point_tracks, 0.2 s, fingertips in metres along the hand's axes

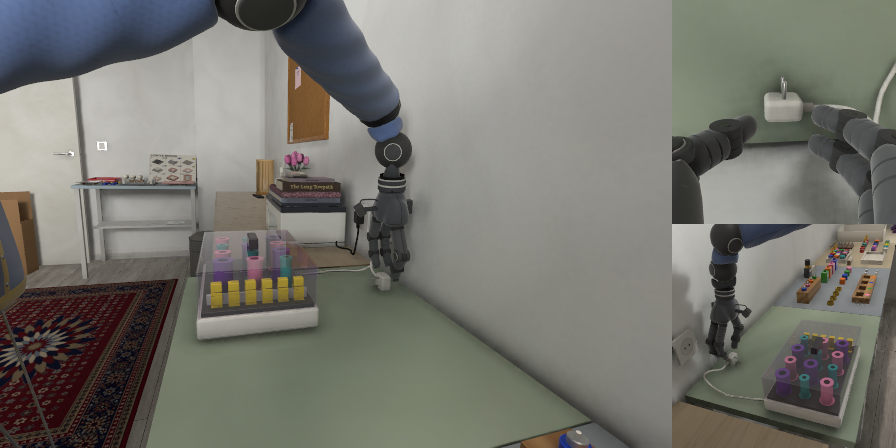R 121 95 826, 1 95 32, -27 -31 91, 49, tips 0 -37 176, 15 35 178, -15 35 178. Base. Camera 301, 4 -98 -18
0: (389.4, 214.6, 0.787)
1: (393.5, 270.3, 0.794)
2: (381.4, 257.9, 0.858)
3 thumb: (0.000, -0.037, 0.176)
4 index: (0.015, 0.035, 0.178)
5 middle: (-0.015, 0.035, 0.178)
base: (0.000, 0.000, 0.000)

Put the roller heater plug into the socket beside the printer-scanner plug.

0: (389.2, 220.5, 0.792)
1: (393.2, 275.8, 0.799)
2: (381.3, 263.1, 0.862)
3 thumb: (0.000, -0.036, 0.177)
5 middle: (-0.015, 0.035, 0.177)
